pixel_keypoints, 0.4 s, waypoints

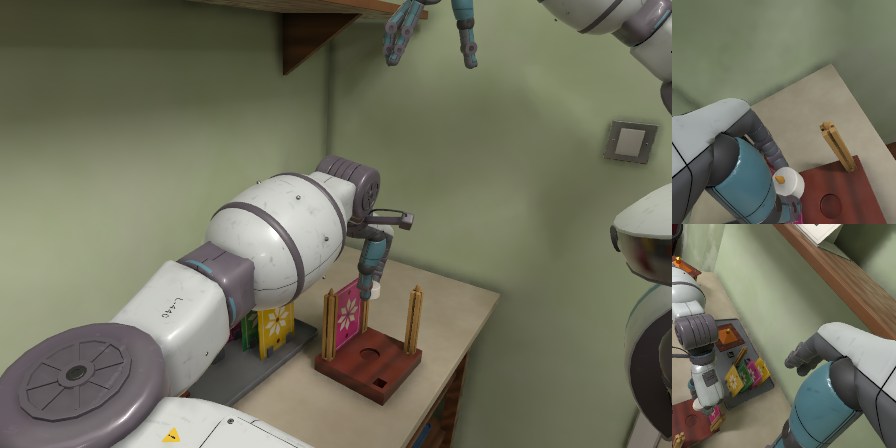R 175 -303 821, -4 93 37, -100 -2 -6, 119, tips 21 -14 152, 30 130 154, 6 130 155. L 66 114 860, -5 92 38, -37 33 -87, 19, tips 21 -30 153, 23 -82 154, 9 -56 79. Base. Camera 1411, 4 -93 -37

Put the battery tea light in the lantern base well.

R602144500t500500500i500500500 L540572541533657546537648530t501490498i501508498m500501501 B500500500
